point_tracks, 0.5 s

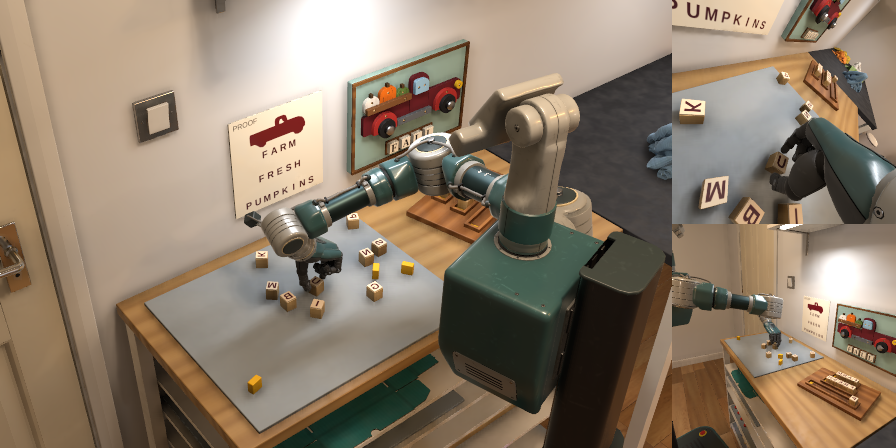R -43 116 1813, 0 80 60, 61 -48 63, 20, tips 15 22 124, 15 71 126, 6 43 74, -10 40 66, -21 39 60. Base. Camera 1220, 0 -80 -60
0: (313.1, 233.0, 1.741)
1: (308.2, 283.6, 1.800)
2: (320.1, 273.8, 1.825)
3: (0.015, 0.022, 0.124)
4: (0.015, 0.071, 0.126)
5: (0.006, 0.043, 0.074)
6: (-0.010, 0.040, 0.066)
7: (-0.021, 0.039, 0.060)
base: (0.000, 0.000, 0.000)

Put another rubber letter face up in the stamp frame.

0: (313.1, 234.7, 1.744)
1: (311.1, 282.7, 1.809)
2: (317.1, 277.8, 1.822)
3: (0.015, 0.030, 0.124)
4: (0.016, 0.059, 0.126)
